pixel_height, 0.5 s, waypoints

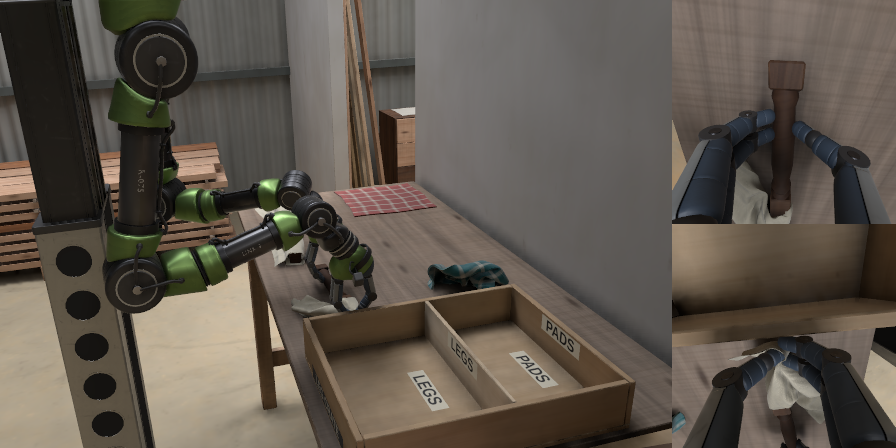R 9 623 1133, 0 100 0, -97 0 -24, 0, tips 0 -6 144, 12 2 144, -12 4 146. L -49 652 1398, -1 100 -1, 97 1 26, 18, tips 0 18 145, 12 -18 146, -12 -17 147. Base. Camera 685, -2 35 94, 100 4 0

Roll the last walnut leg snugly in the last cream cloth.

R353313062500500500500t500525483i500483490m500478488 L326274025501500501485t500494498i500505499m500505499 B500500500
